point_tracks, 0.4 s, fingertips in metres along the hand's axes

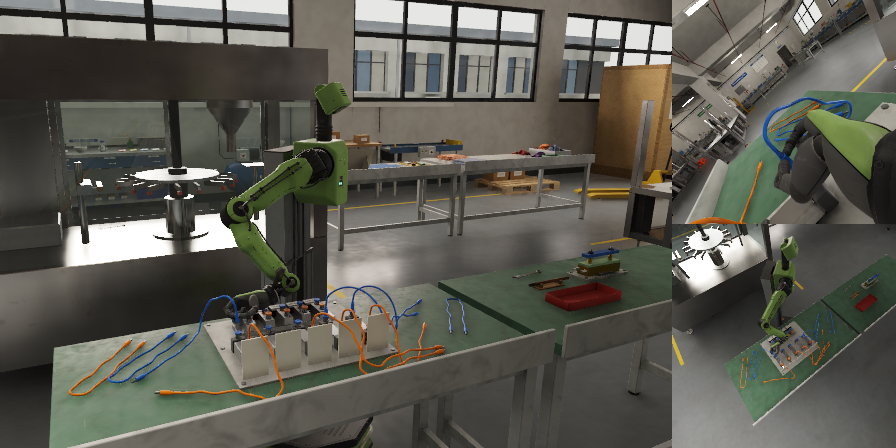R -298 283 1598, -19 51 -84, -98 -1 21, 0, tips 17 36 106, 19 56 107, 7 45 63, -10 43 56. Base. Camera 1629, 1 -97 -24
0: (247.8, 293.2, 1.699)
1: (237.9, 318.3, 1.596)
2: (231.5, 317.9, 1.600)
3 thumb: (0.017, 0.036, 0.106)
4 index: (0.019, 0.056, 0.107)
5 middle: (0.007, 0.045, 0.063)
6 ring: (-0.010, 0.043, 0.056)
base: (0.000, 0.000, 0.000)

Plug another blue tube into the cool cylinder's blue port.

0: (248.2, 293.7, 1.697)
1: (237.9, 319.2, 1.595)
2: (231.6, 318.8, 1.600)
3 thumb: (0.018, 0.046, 0.102)
4 index: (0.022, 0.043, 0.096)
5 middle: (0.007, 0.045, 0.062)
base: (0.000, 0.000, -0.001)
